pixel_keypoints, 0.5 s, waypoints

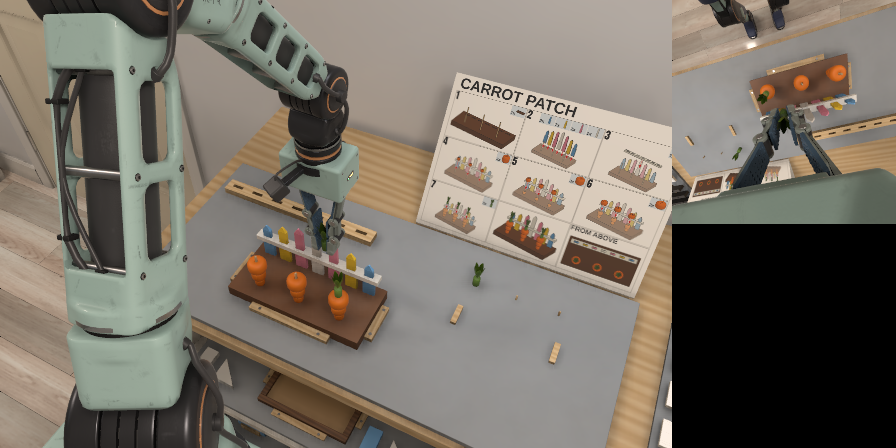R -17 23 959, 4 68 73, -88 -32 35, 15. Base. Camera 912, -3 -68 -73

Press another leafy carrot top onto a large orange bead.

R451473539463554538452547533 B500500500
